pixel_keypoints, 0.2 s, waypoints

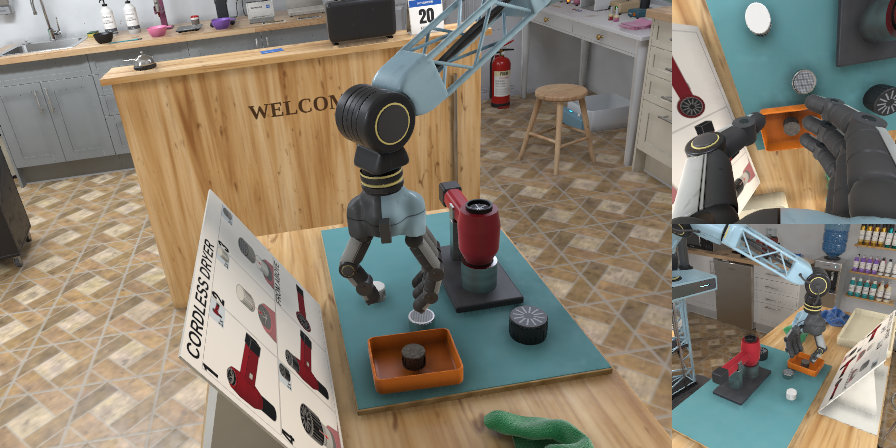R 92 102 911, 15 88 46, 99 -9 -14, 50, tips 0 -38 176, 30 35 178, 0 36 178, -30 36 178. Camera 634, -10 -88 -46

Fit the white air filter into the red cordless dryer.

R529469622516562617558559614t500500500i500500500m500499500r500500500
